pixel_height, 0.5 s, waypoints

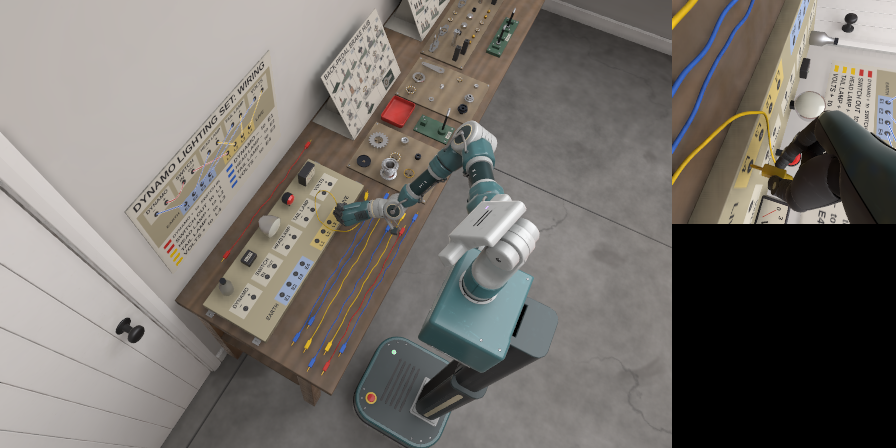R 41 1440 802, -54 55 63, -77 -2 -64, 1, tips 16 35 124, 16 58 125, 7 45 65, -10 43 58, -22 41 53. Base. Camera 1482, 2 89 46, 100 -2 0

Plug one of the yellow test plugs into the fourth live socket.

R338210038500500500499t501506498i501494499m500500500r500500500l500500500 B500500500
